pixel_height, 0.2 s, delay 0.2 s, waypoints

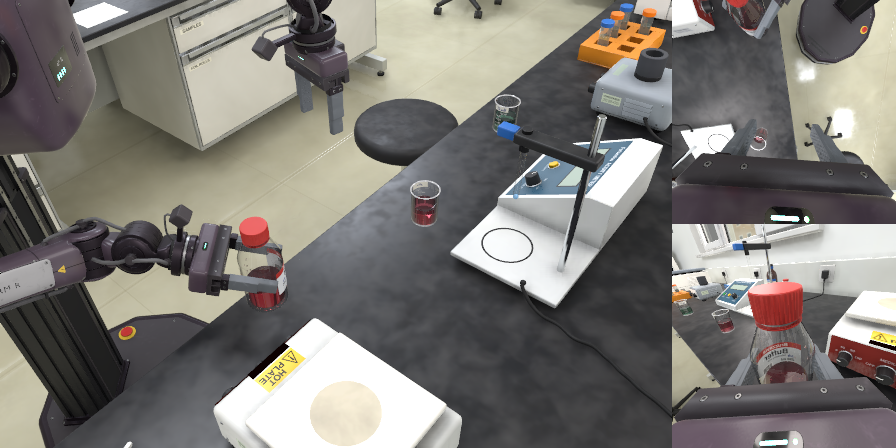R -143 665 651, 97 26 -2, -2 0 -100, 69. L -56 503 833, 0 100 0, -57 0 82, 77. Camera 766, -4 66 75, 100 6 0

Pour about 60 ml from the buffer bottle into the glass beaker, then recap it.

R232315097499530500490 L320114262500500501500
